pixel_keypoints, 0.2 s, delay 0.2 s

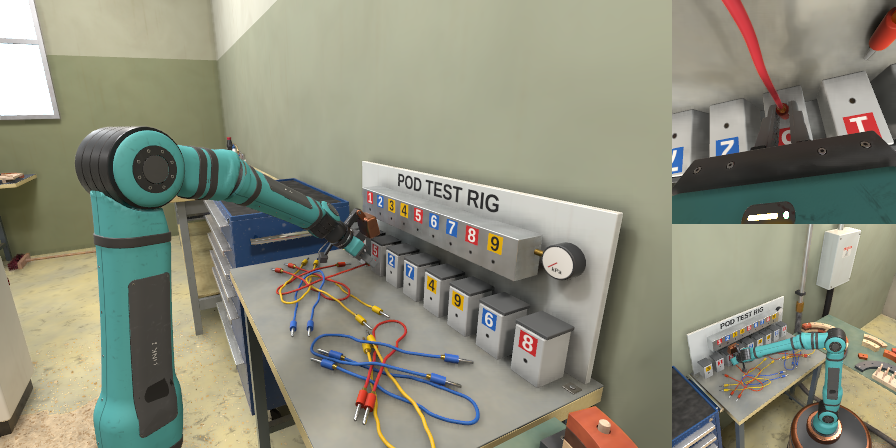R 108 117 1148, 66 58 48, -42 -24 88, 14. Camera 479, -2 -96 -28

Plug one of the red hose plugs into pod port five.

R508523499538559494529551504
